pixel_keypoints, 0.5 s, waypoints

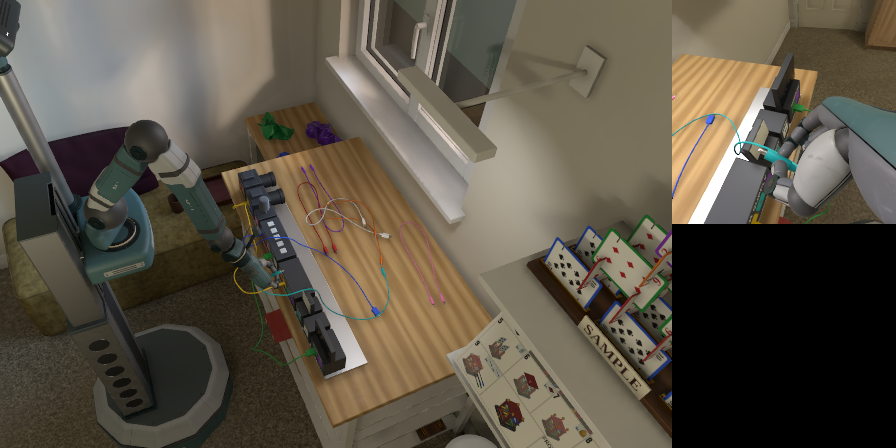R -182 159 1634, 44 11 89, 36 89 -29, 0, tips 18 34 107, 19 53 108, 6 45 63. Base. Camera 2351, 4 -66 -75

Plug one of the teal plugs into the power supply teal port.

R420606552429603554431608556t500508495i503487491m500500500 B500500500
